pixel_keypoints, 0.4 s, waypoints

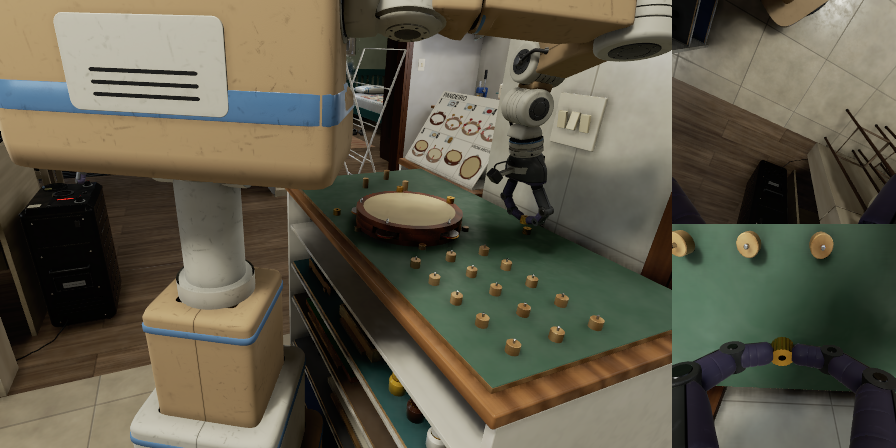R 388 -4 840, 18 89 42, -34 -35 87, 11, tips 0 -15 129, 0 12 130. L -475 -110 937, -3 92 40, -62 30 -73, 126, tips 0 101 126, 0 -101 129. Base. Camera 1290, 3 -92 -40

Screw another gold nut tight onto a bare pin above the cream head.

R656405537662486543651487520t500509496i500484490 L284348500261438500323418500t500500500i500500499 B500500500
